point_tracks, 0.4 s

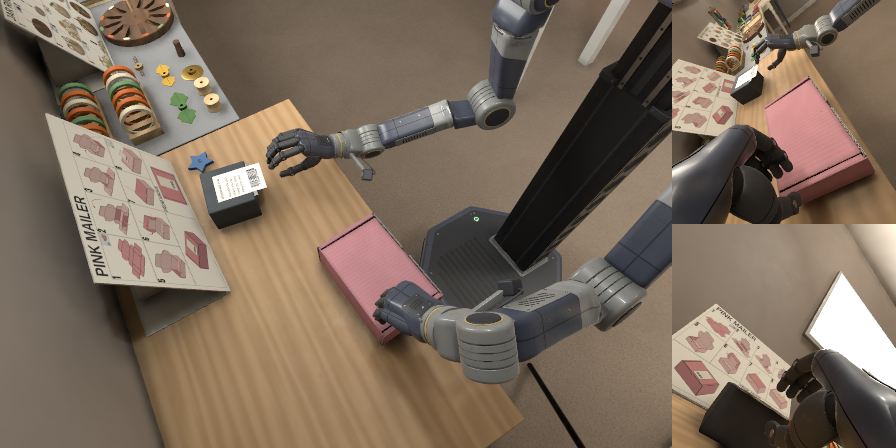R -133 -131 939, -85 48 21, -40 -33 -86, 35, tips 15 22 124, 21 72 125, 4 72 125, -12 73 122, -27 74 109. L 128 162 708, 5 48 88, 65 65 -39, 24, tips 16 -27 124, 21 -66 125, 4 -66 125, -12 -67 122, -28 -69 110. Base. Camera 832, -5 -48 -87
0: (321.3, 140.4, 0.913)
1: (284.0, 172.4, 0.962)
2: (271.7, 161.8, 0.915)
3: (0.015, 0.022, 0.124)
4: (0.021, 0.072, 0.125)
5: (0.004, 0.072, 0.125)
6: (-0.012, 0.073, 0.122)
7: (-0.027, 0.074, 0.109)
10: (416.3, 292.6, 0.603)
11: (416.6, 324.3, 0.699)
12: (398.6, 305.8, 0.717)
13: (0.016, -0.027, 0.124)
14: (0.021, -0.066, 0.125)
15: (0.004, -0.066, 0.125)
16: (-0.012, -0.067, 0.122)
17: (-0.028, -0.069, 0.110)
base: (0.000, 0.000, 0.000)

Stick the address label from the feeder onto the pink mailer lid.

0: (310.9, 143.0, 0.911)
1: (274.0, 175.2, 0.959)
2: (261.3, 164.7, 0.912)
6: (-0.012, 0.072, 0.122)
7: (-0.027, 0.075, 0.109)
10: (416.5, 292.6, 0.603)
11: (416.7, 324.3, 0.699)
12: (398.8, 305.8, 0.717)
13: (0.015, -0.027, 0.124)
14: (0.021, -0.065, 0.125)
15: (0.004, -0.065, 0.125)
